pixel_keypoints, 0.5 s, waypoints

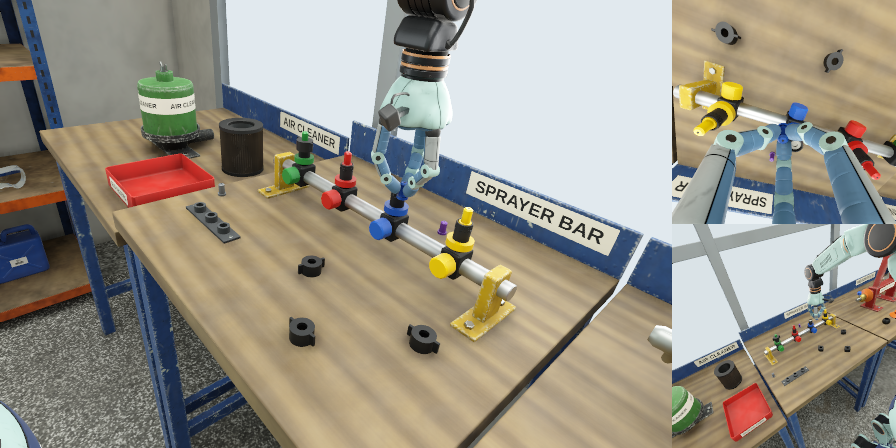R 98 -58 605, -8 86 50, -49 -47 74, 7, tips 0 -13 146, 9 5 146, -9 5 146. Base. Camera 395, 8 -86 -50

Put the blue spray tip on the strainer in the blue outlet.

R580298550570423550563416541t500512493i484491489m516491489 B500500500
